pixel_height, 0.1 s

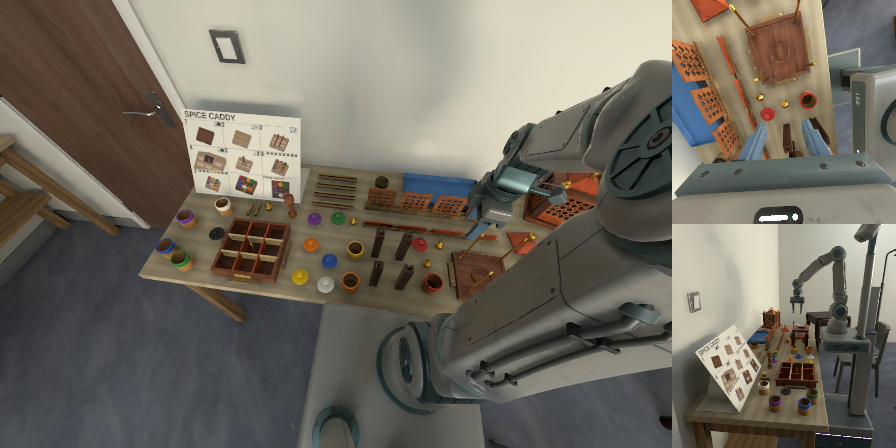R 327 487 326, 0 100 0, -30 0 -95, 50. Base. Head 9 56. Camera 738, 0 83 56, 100 0 0

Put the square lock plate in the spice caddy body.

R476218239499484498500 B500500500
